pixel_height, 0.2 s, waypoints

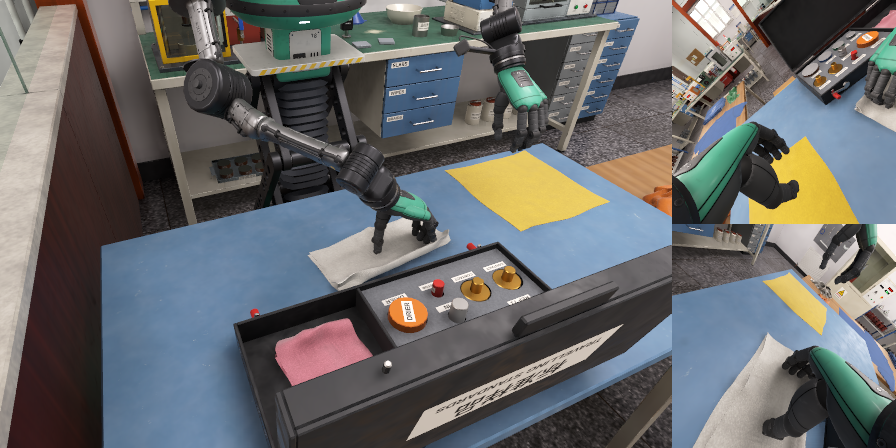R 124 530 643, 1 100 1, 87 -1 49, 78, tips 15 0 125, 21 94 126, 4 92 125, -13 94 122, -28 95 107. L 355 401 809, 1 100 -2, -38 3 93, 39, tips 14 -20 124, 21 -75 126, 4 -74 125, -12 -74 122, -28 -76 109. Base. Camera 546, 0 61 79, 100 -1 0

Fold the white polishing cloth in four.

R397240011500500500503t500499500i500500500m500503500r500500500l500500500 L507139145500500500501t500500500i500500500m500500500r500500500l500500500 B500500500
